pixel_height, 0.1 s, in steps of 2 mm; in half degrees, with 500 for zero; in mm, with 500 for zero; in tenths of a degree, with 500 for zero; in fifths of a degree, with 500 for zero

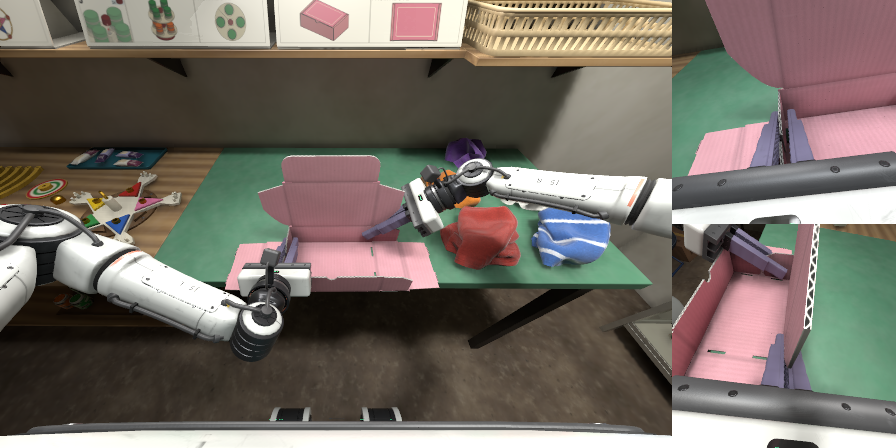R 82 440 360, -77 64 -1, -1 0 100, 2. L -113 451 332, 0 42 91, 100 0 0, 12. Base. Head 0 49. Camera 1281, 0 75 66, 100 0 0

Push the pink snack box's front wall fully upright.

R367232419500500500499 L290243415500499500488 B500500500
